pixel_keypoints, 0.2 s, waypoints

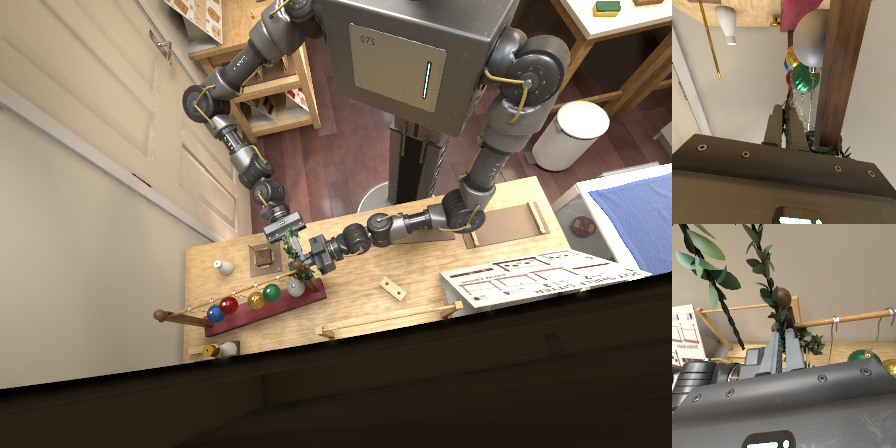R -102 95 876, 44 88 -19, -90 44 -4, 7. L -129 129 956, -91 40 6, 29 73 -62, 7. Base. Camera 1104, -14 -37 -92

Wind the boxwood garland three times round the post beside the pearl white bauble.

R445493500466548500459552500 L492540503456568501456562499 B500500500
